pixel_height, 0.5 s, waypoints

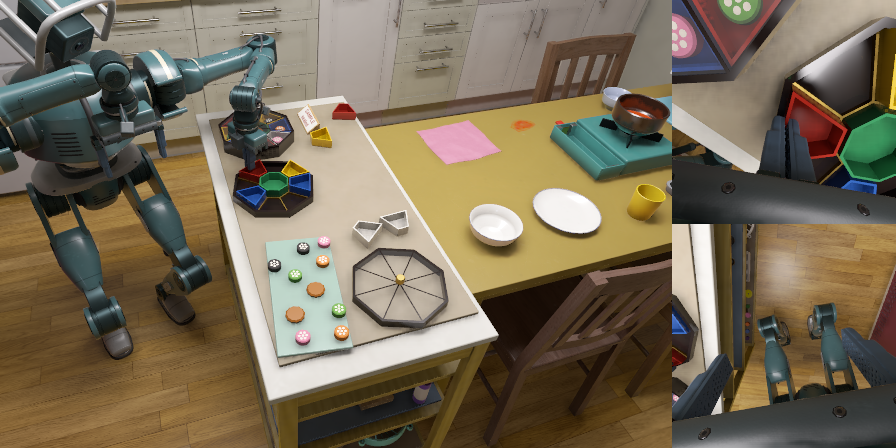R -393 684 872, 0 100 0, -78 0 -62, 110. L -197 890 1142, 0 100 0, 74 0 -67, 2. Base. Camera 937, 4 70 72, 100 -5 0

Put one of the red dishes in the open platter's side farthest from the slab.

R135160254 L249164046500500500518 B500500500
